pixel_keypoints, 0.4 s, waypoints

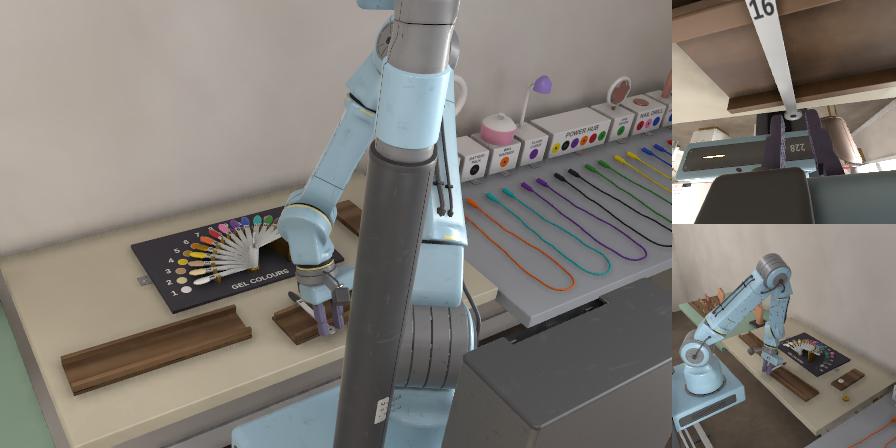R -17 175 1253, 15 95 29, 78 -29 55, 22. Base. Camera 1679, 8 -83 -56

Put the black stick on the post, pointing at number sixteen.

R478555501484655506493649496 B500500500
